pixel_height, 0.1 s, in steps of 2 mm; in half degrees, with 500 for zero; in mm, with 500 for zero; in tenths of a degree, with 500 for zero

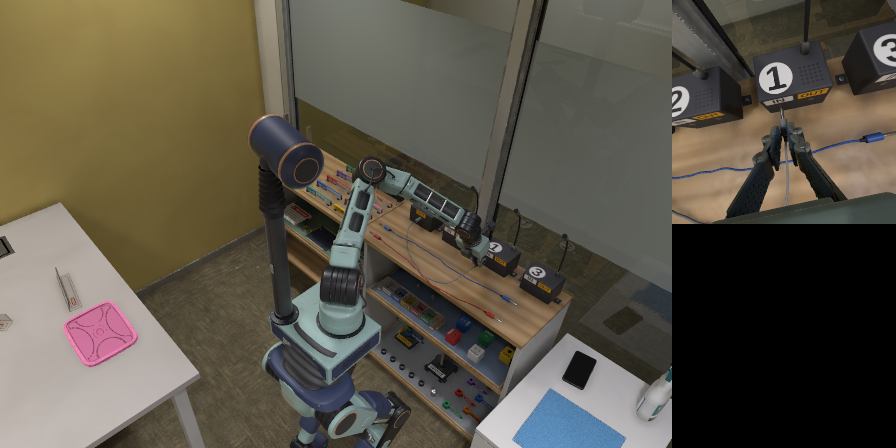R 497 1289 1358, 33 88 34, 71 1 -70, 12. Base. Camera 1351, -1 63 77, 100 1 0

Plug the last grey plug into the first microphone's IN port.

R478260031500500500488 B500500500
